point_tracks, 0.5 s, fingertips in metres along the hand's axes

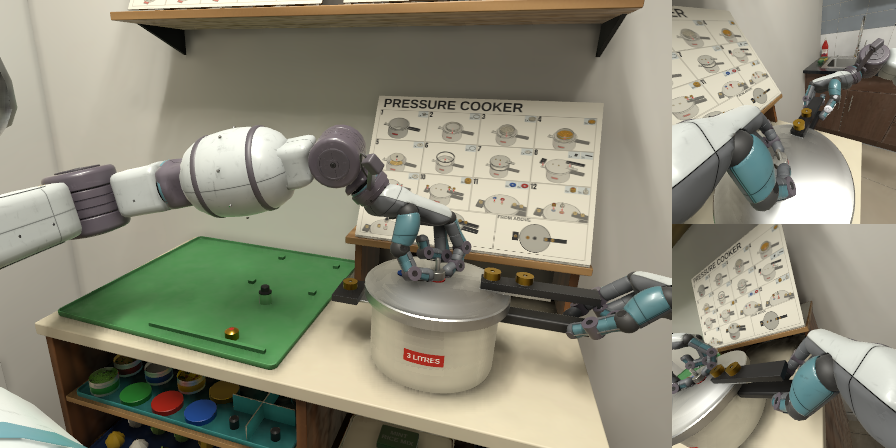R 359 145 670, -78 44 44, 33 -30 89, 11, tips 24 36 153, 25 80 154, 9 55 78. L 161 89 720, 20 98 -4, -90 17 -40, 8, tips 26 -38 133, 26 -78 135, 9 -55 80. Base. Camera 455, 1 -95 -32
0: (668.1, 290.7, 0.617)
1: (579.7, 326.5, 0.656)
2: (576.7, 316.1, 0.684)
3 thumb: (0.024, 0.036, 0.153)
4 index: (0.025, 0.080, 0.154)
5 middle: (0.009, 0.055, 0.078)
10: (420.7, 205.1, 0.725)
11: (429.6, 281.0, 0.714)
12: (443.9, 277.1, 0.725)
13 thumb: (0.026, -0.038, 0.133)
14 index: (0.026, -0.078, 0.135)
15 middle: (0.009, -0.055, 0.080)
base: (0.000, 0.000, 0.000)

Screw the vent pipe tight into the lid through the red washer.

0: (668.2, 290.5, 0.617)
1: (579.3, 324.4, 0.661)
2: (577.3, 317.7, 0.679)
3 thumb: (0.027, 0.066, 0.143)
4 index: (0.028, 0.050, 0.142)
10: (424.6, 204.3, 0.729)
11: (430.7, 279.7, 0.718)
12: (442.1, 277.8, 0.723)
13 thumb: (0.026, -0.055, 0.125)
14 index: (0.030, -0.061, 0.126)
15 middle: (0.009, -0.055, 0.079)
